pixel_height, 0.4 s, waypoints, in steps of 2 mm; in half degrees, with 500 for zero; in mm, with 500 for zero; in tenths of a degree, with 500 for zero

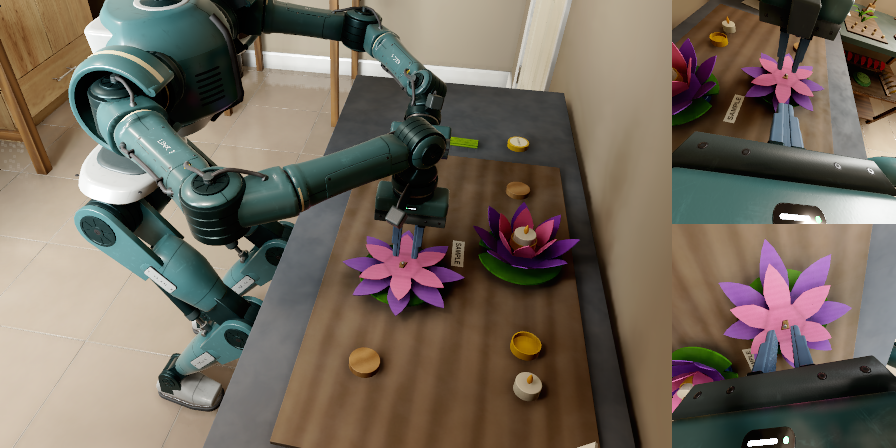R 114 648 697, -2 100 0, -98 -2 18, 20. L 139 619 831, -17 51 -84, -98 -1 19, 0. Base. Camera 1472, 0 65 76, 100 1 0

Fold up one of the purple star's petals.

R405248412500500500500 L412198416498502499500 B500500500
